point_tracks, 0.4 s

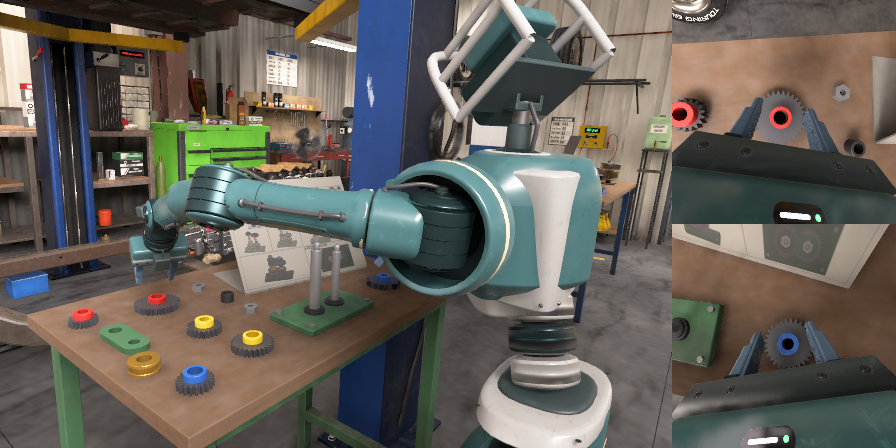R 127 95 1281, -59 73 36, 31 -20 93, 58. L -413 119 1062, -33 67 66, 85 -8 51, 58. Base. Camera 1305, 4 -97 -22
0: (409.4, 225.8, 1.238)
1: (378.1, 261.4, 1.244)
2: (384.4, 253.7, 1.317)
10: (158.6, 241.1, 0.983)
11: (171.8, 272.9, 1.082)
12: (135.8, 277.5, 1.042)
base: (0.000, 0.000, 0.000)

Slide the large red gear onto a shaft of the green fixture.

0: (409.4, 226.9, 1.239)
1: (378.1, 262.5, 1.245)
2: (384.4, 254.7, 1.318)
10: (159.0, 243.2, 0.985)
11: (172.1, 274.7, 1.084)
12: (136.1, 279.4, 1.044)
